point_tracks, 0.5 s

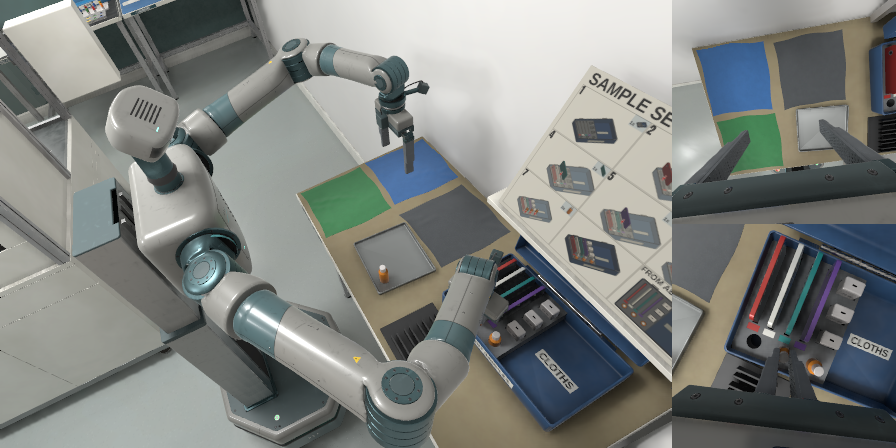R 364 233 1033, 30 50 81, 65 52 -56, 17. L 177 -201 1176, 18 62 77, 40 67 -63, 128. Base. Camera 1078, -18 -62 -77
0: (476.6, 297.6, 0.936)
1: (471.4, 309.5, 1.043)
2: (483.6, 318.8, 1.023)
10: (393.2, 120.4, 1.084)
11: (408.9, 168.7, 1.129)
12: (383.8, 140.2, 1.222)
base: (0.000, 0.000, 0.000)

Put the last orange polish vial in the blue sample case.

0: (476.6, 297.7, 0.936)
1: (468.9, 307.8, 1.047)
2: (486.0, 320.8, 1.018)
10: (393.3, 120.5, 1.084)
11: (409.1, 168.7, 1.129)
12: (383.9, 140.2, 1.222)
